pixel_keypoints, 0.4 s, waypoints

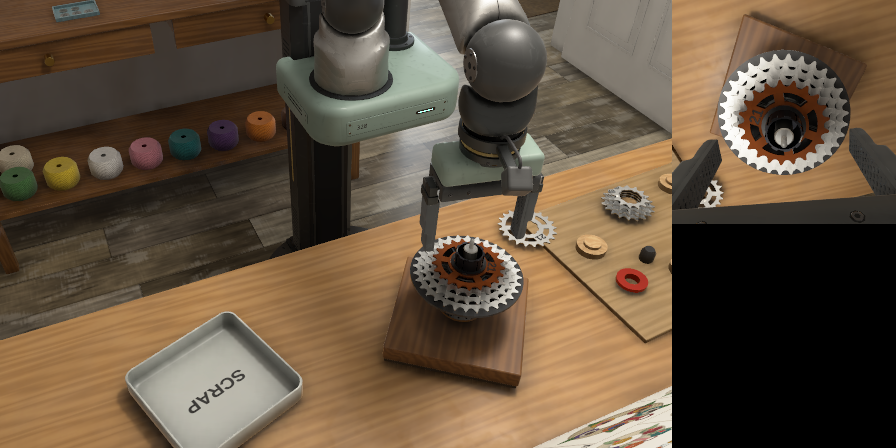R 163 10 804, 0 75 67, -98 13 -14, 101. Base. Camera 711, 0 -75 -66

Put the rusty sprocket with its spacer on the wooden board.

R645434538678539534584559534
